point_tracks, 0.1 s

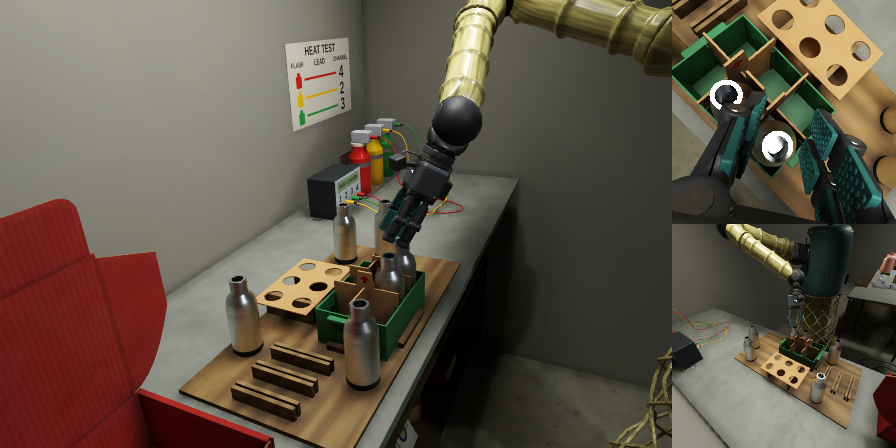R 117 12 909, -42 84 33, -4 -38 92, 42. Camera 555, -6 -92 -39
0: (425.4, 175.1, 0.870)
1: (397.9, 236.0, 0.881)
2: (392.8, 223.3, 0.938)

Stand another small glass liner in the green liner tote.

0: (424.1, 164.6, 0.877)
1: (396.7, 225.4, 0.886)
2: (391.7, 212.6, 0.948)
